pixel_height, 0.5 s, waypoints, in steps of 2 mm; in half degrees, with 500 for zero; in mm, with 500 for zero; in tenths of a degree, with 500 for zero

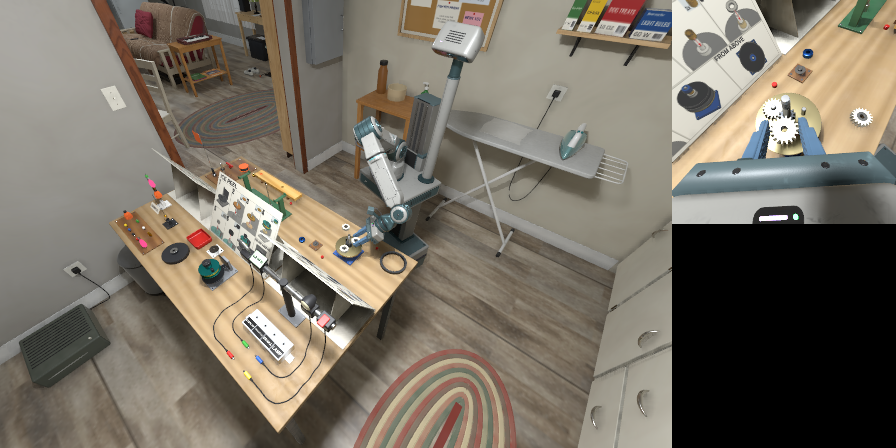R 78 894 770, -73 68 0, 1 1 100, 38. Base. Camera 1811, -1 72 69, 100 1 0

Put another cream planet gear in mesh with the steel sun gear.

R355239456501500501490 B500500500
